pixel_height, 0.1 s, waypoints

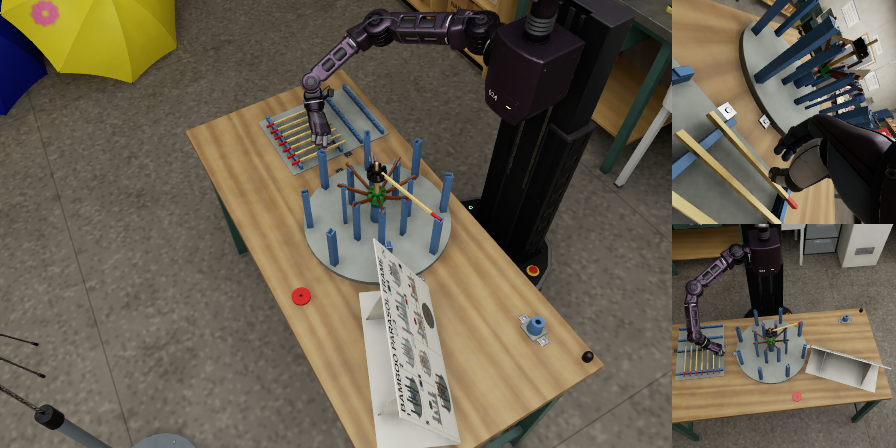R -124 1260 1230, -24 96 -14, 48 -1 -88, 15, tips 12 25 104, 20 53 105, 5 53 106, -8 34 55, -18 33 50. Base. Camera 1310, -5 81 59, 100 6 0

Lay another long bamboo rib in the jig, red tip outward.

R319145046500500500501i500501500m500500500r500500500l500500500 B500499500
